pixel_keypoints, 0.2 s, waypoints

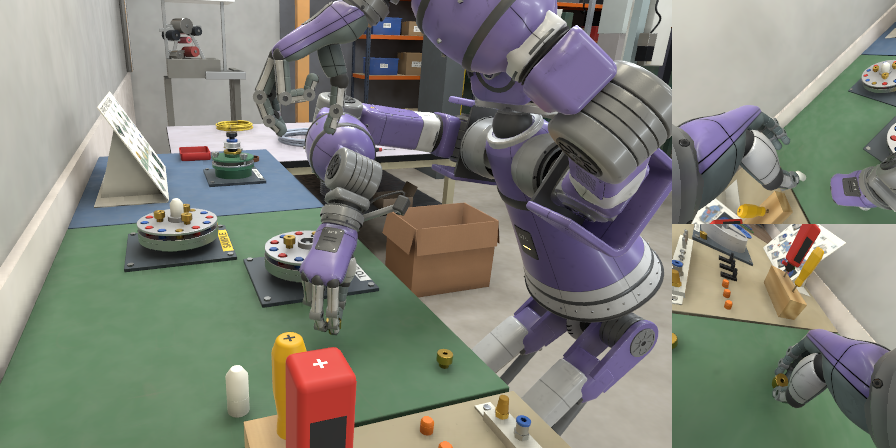R -5 142 746, -3 94 34, -38 31 -87, 15, tips 15 31 124, 24 61 126, 6 60 125, -10 40 59. L -37 -122 607, -2 94 34, 99 -2 10, 44, tips 15 -17 124, 24 -77 126, 6 -76 125, -10 -40 66. Base. Camera 436, 2 -94 -34

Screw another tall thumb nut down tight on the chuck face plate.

R494493560495597548490604566t502514496i498493498m499493497r500501499 L468188501497348501440348501t500500500m500500500r500500500 B500500500
